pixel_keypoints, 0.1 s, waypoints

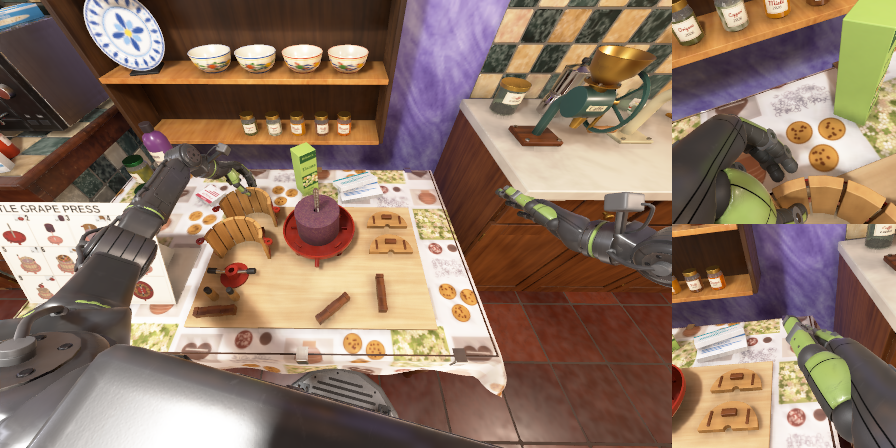R 331 11 490, -63 29 71, 32 -74 59, 28, tips 55 104 74, 26 141 100, 5 154 102, -18 145 97, -40 123 85. L -292 -119 797, 42 64 64, -1 71 -70, 27, tips 15 -26 124, 24 -68 125, 6 -68 125, -10 -40 66, -22 -39 60. Base. Camera 674, 0 -62 -78

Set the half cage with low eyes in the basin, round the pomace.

R734477501658520501656493501i500503496m500500500r500499501l500500500 L388405505411455500416440508t500500500i500501500m500501499r500500500l501500500 B500500500
